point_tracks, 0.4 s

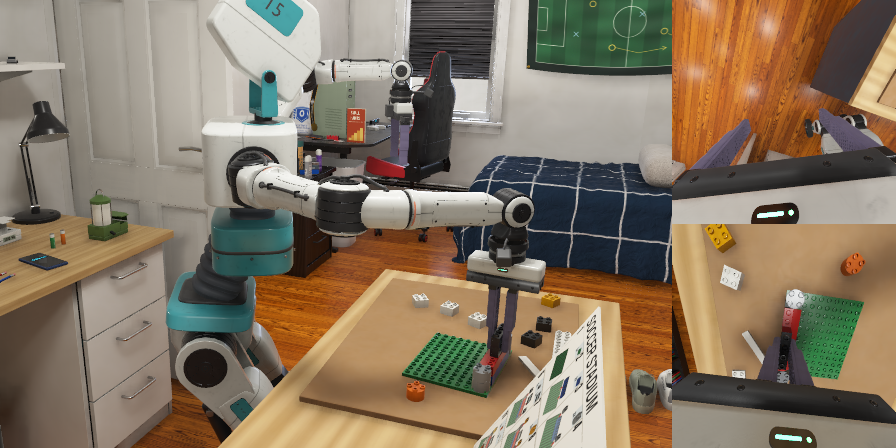R 302 220 1179, -1 96 28, -88 -14 45, 15. L 193 -208 1960, -1 96 28, 10 28 -96, 128. Base. Camera 610, 1 -96 -28
0: (503.6, 281.3, 1.146)
1: (507.3, 343.9, 1.172)
2: (488.6, 339.6, 1.187)
10: (399.2, 116.4, 1.927)
11: (402.4, 160.0, 1.890)
12: (393.1, 151.5, 2.031)
base: (0.000, 0.000, 0.000)

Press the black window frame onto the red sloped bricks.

0: (503.2, 285.7, 1.148)
1: (502.9, 347.1, 1.177)
2: (492.2, 344.6, 1.186)
10: (399.2, 116.4, 1.927)
11: (402.5, 160.0, 1.890)
12: (393.1, 151.5, 2.031)
